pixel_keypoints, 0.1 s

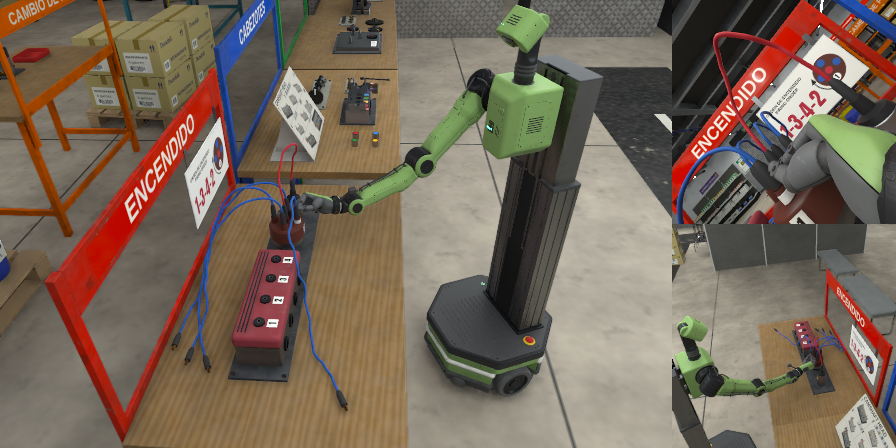R -126 -40 1739, -53 48 -69, -82 -49 29, 0, tips 29 48 120, 20 50 125, 4 51 125, -12 49 121. Base. Camera 1149, -3 -81 -59

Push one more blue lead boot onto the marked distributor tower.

R480454493463480492458475492t487496502i500494498m500499499r500501501 B500500500
